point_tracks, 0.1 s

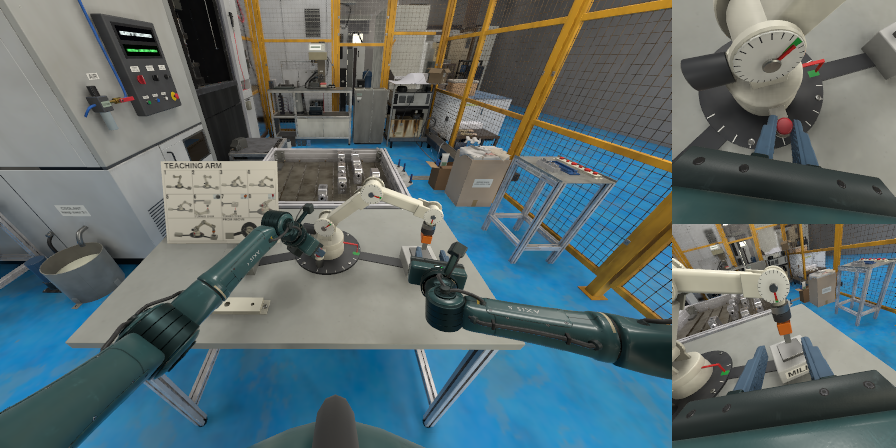R 244 76 594, 25 -35 90, 97 14 -21, 48. L -56 86 727, 41 41 81, 71 42 -57, 20. Base. Head 0 36. Camera 572, 0 -81 -59
0: (436.0, 278.9, 0.486)
1: (415.7, 250.4, 0.602)
2: (443.2, 254.8, 0.587)
10: (296.5, 236.1, 0.630)
11: (321.5, 253.2, 0.716)
12: (313.1, 247.0, 0.739)
base: (0.000, 0.000, 0.000)
head: (-0.002, 0.629)

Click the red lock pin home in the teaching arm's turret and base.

0: (436.1, 278.8, 0.486)
1: (415.8, 250.3, 0.601)
2: (443.4, 254.8, 0.587)
10: (296.5, 235.8, 0.629)
11: (323.9, 254.7, 0.709)
12: (310.8, 245.2, 0.744)
